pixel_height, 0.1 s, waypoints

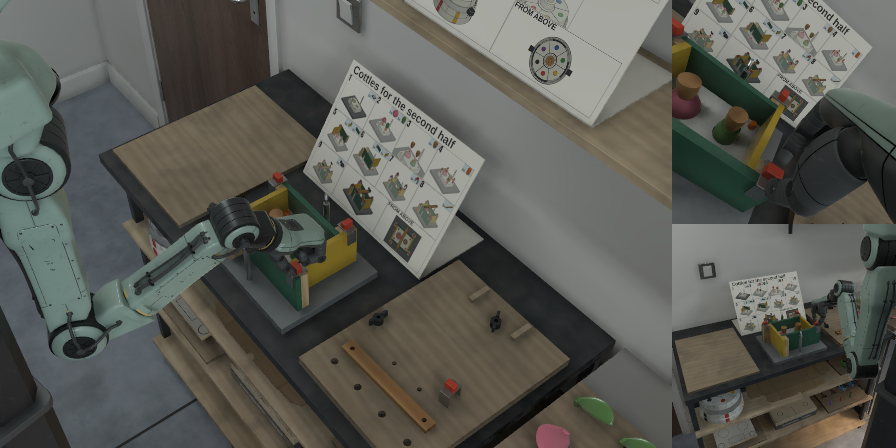R -74 1286 1107, 5 100 4, 79 -6 61, 10, tips 20 36 148, 21 76 150, 8 53 82, -13 49 75. Camera 1434, 0 73 69, 100 0 0

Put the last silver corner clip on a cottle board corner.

R320273157496523498507t499495500i499505501m499500508r500500503
